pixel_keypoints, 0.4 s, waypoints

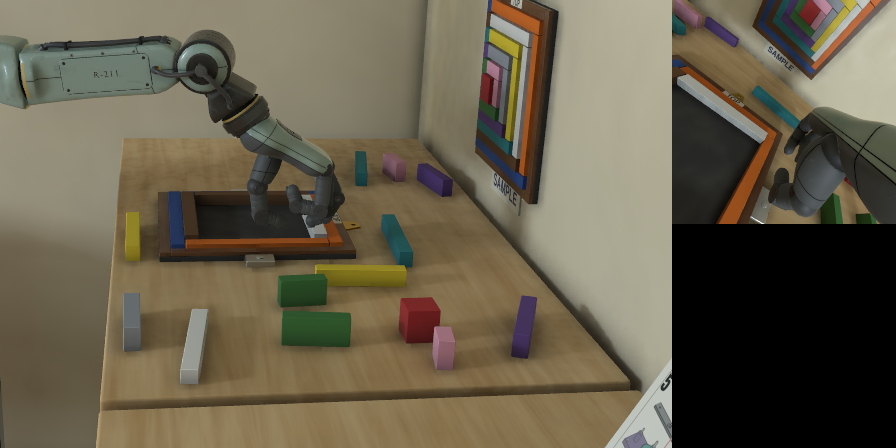R -56 6 1498, -4 96 28, 99 0 14, 14, tips 22 33 129, 23 80 131, 8 52 89, -13 48 79. Base. Camera 542, 5 -94 -33

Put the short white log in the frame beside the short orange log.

R425423402411561406435561405t500500500i500499500m500501500r500500501 B500500500
